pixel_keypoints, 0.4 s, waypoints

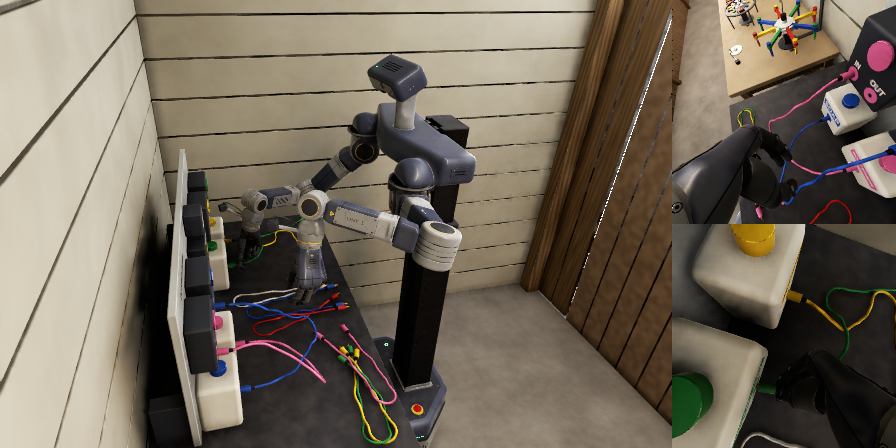R -332 139 1629, -20 97 -17, -8 15 99, 0, tips 14 47 125, 23 58 127, 6 50 126, -10 42 56, -22 41 51. L -110 172 1194, -40 61 68, -33 -79 52, 24, tips 15 -27 124, 24 -66 125, 6 -66 125, -10 -40 66, -21 -39 59. Base. Camera 1014, 2 -86 -51

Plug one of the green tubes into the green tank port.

R411508501402557500403558500t508544473i496473487m498478485r500501499l500500500 L471562500451590500456612500t500499500i500501500m500500500r500500500l500500499 B501500500
